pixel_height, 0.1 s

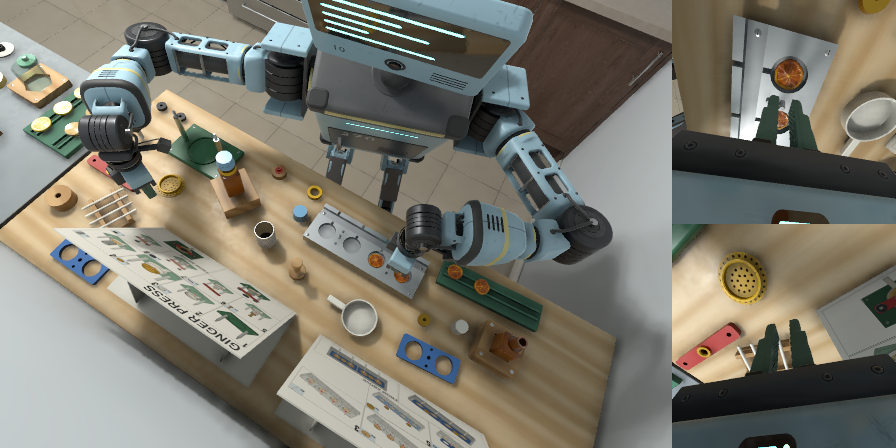R -399 786 462, 0 100 0, 62 0 -78, 15. L 217 819 300, -1 100 0, -51 -1 -86, 14. Base. Camera 888, 7 89 44, 100 -8 0

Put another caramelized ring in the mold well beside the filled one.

L397263069500500500497 B500500500
